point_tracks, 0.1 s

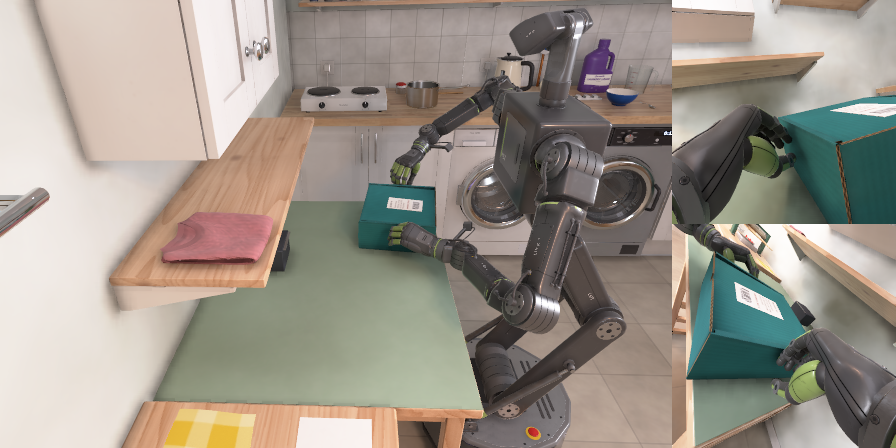R 252 -138 1640, -21 94 25, -63 7 -78, 21, tips 15 29 124, 21 65 125, 4 65 125, -13 66 122, -28 67 109. L 195 40 1373, -43 16 89, 72 65 24, 14, tips 15 -32 124, 21 -62 126, 4 -61 125, -12 -62 121, -28 -64 109. Base. Camera 1625, -3 -86 -51
0: (412.5, 152.9, 1.609)
1: (406.8, 185.2, 1.656)
2: (401.2, 185.2, 1.624)
3: (0.015, 0.029, 0.124)
4: (0.021, 0.065, 0.125)
5: (0.004, 0.065, 0.125)
6: (-0.013, 0.066, 0.122)
7: (-0.028, 0.067, 0.109)
10: (422.5, 230.6, 1.267)
11: (402.5, 239.8, 1.377)
12: (394.8, 232.6, 1.369)
13: (0.015, -0.032, 0.124)
14: (0.021, -0.062, 0.126)
15: (0.004, -0.061, 0.125)
16: (-0.012, -0.062, 0.121)
17: (-0.028, -0.064, 0.109)
base: (0.000, 0.000, 0.000)

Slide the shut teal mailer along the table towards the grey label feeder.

0: (411.0, 152.6, 1.610)
1: (405.6, 184.8, 1.658)
2: (399.5, 184.9, 1.623)
4: (0.022, 0.072, 0.126)
6: (-0.013, 0.065, 0.122)
7: (-0.027, 0.068, 0.109)
10: (421.9, 229.4, 1.273)
11: (402.1, 238.8, 1.384)
12: (394.3, 231.5, 1.375)
14: (0.022, -0.063, 0.126)
15: (0.004, -0.062, 0.125)
16: (-0.012, -0.063, 0.121)
